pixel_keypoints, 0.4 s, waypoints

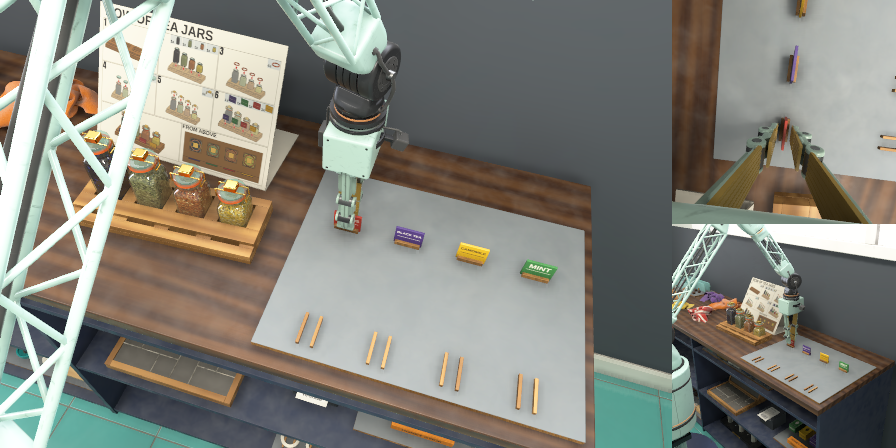R 25 -22 1008, -4 62 78, -29 74 -60, 26. Base. Camera 1656, 4 -62 -78

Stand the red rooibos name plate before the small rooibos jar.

R516417500513476492510486508 B500500500
